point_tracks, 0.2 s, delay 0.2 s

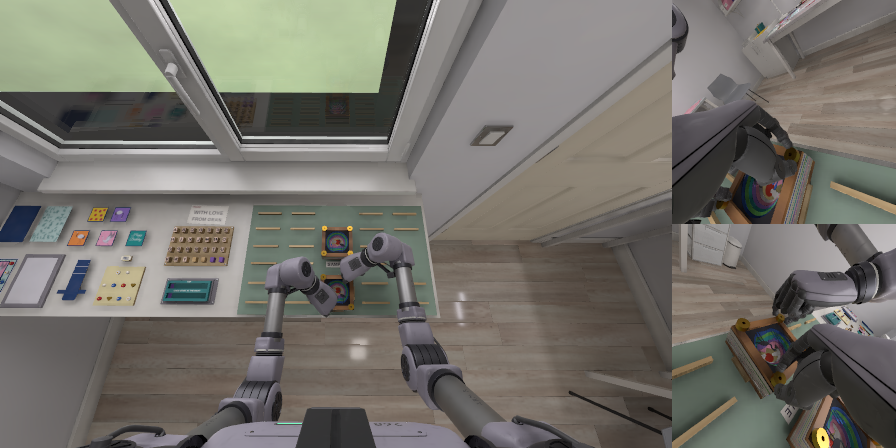R 56 197 835, -3 39 92, -90 38 -19, 4, tips 11 34 123, 22 61 125, 5 44 68, -11 40 60, -27 38 55. L -46 290 796, 3 39 92, -70 -65 30, 7, tips 15 -31 125, 22 -62 126, 5 -45 66, -12 -42 58, -28 -39 53. Base. Head 0 69. Camera 924, 0 -36 -93
0: (353.6, 269.5, 0.724)
1: (352.9, 274.4, 0.837)
2: (347.2, 277.1, 0.832)
3: (0.011, 0.034, 0.123)
4: (0.022, 0.061, 0.125)
5: (0.005, 0.044, 0.068)
6: (-0.011, 0.040, 0.060)
7: (-0.027, 0.038, 0.055)
10: (319.0, 302.4, 0.686)
11: (319.6, 301.5, 0.800)
12: (324.8, 307.4, 0.792)
13: (0.015, -0.031, 0.125)
14: (0.022, -0.062, 0.126)
15: (0.005, -0.045, 0.066)
16: (-0.012, -0.042, 0.058)
17: (-0.028, -0.039, 0.053)
base: (0.000, 0.000, 0.000)
head: (0.002, 1.198)

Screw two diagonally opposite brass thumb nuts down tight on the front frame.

0: (354.7, 270.7, 0.723)
1: (353.4, 276.5, 0.834)
2: (348.2, 275.1, 0.835)
3: (0.019, 0.041, 0.121)
4: (0.021, 0.052, 0.122)
5: (0.005, 0.044, 0.064)
6: (-0.011, 0.041, 0.057)
7: (-0.027, 0.039, 0.052)
10: (318.8, 302.6, 0.686)
11: (320.1, 302.5, 0.800)
12: (323.9, 306.8, 0.794)
13: (0.017, -0.039, 0.122)
14: (0.021, -0.056, 0.123)
15: (0.005, -0.043, 0.069)
16: (-0.012, -0.041, 0.061)
17: (-0.028, -0.039, 0.054)
head: (-0.001, 1.198)
